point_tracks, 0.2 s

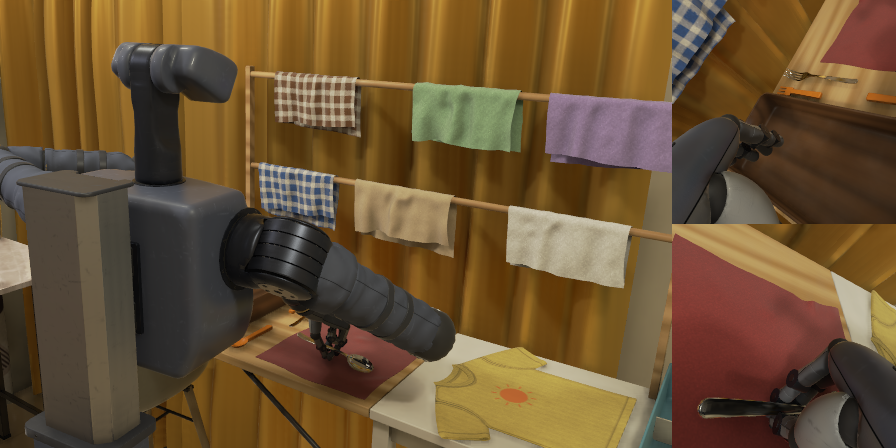R -21 278 1417, -4 96 28, 87 -10 48, 0, tips 15 45 123, 24 50 125, 5 50 124, -10 43 56, -22 41 50. L -341 58 1579, -3 96 28, -93 7 -36, 96, tips 15 12 123, 21 -106 124, 4 -106 125, -13 -107 122, -28 -104 102. Base. Camera 680, 4 -96 -28
0: (327.2, 300.2, 1.383)
1: (321.2, 352.9, 1.412)
2: (329.4, 351.0, 1.421)
3: (0.015, 0.045, 0.123)
4: (0.024, 0.050, 0.125)
5: (0.005, 0.050, 0.124)
6: (-0.010, 0.043, 0.056)
7: (-0.022, 0.041, 0.050)
10: (191.7, 198.7, 1.545)
11: (168.3, 249.3, 1.558)
12: (217.1, 245.2, 1.599)
13: (0.015, 0.012, 0.123)
14: (0.021, -0.106, 0.124)
15: (0.004, -0.106, 0.125)
16: (-0.013, -0.107, 0.122)
17: (-0.028, -0.104, 0.102)
base: (0.000, 0.000, 0.000)

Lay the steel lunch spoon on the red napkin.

0: (327.1, 300.1, 1.384)
1: (321.1, 352.8, 1.412)
2: (329.3, 350.9, 1.422)
3: (0.017, 0.054, 0.119)
4: (0.022, 0.045, 0.123)
5: (0.005, 0.047, 0.122)
6: (-0.010, 0.043, 0.057)
7: (-0.021, 0.041, 0.051)
base: (0.000, 0.000, -0.001)
